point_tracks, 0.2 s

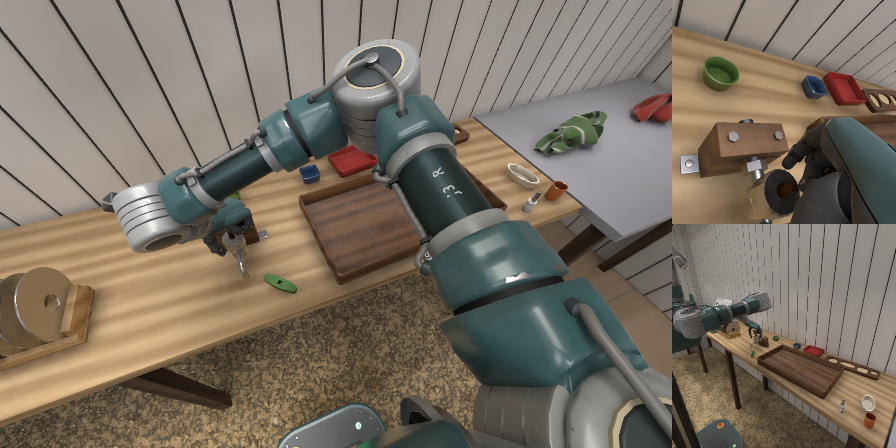R -219 27 575, -1 60 80, 31 -76 57, 36, tips 15 12 125, 14 82 125, 6 44 74, -10 41 66, -21 39 59. Base. Head -21 52. Camera 578, 0 -61 -79
0: (209.2, 197.0, 0.479)
1: (222.6, 246.8, 0.559)
2: (236.8, 225.9, 0.591)
3: (0.015, 0.012, 0.125)
4: (0.014, 0.082, 0.125)
5: (0.006, 0.044, 0.074)
6: (-0.010, 0.041, 0.066)
7: (-0.021, 0.039, 0.059)
base: (0.000, 0.000, 0.000)
head: (-0.367, 0.909)

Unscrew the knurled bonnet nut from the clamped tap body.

0: (209.5, 197.2, 0.480)
1: (218.2, 244.1, 0.564)
2: (241.7, 228.9, 0.587)
5: (0.006, 0.043, 0.073)
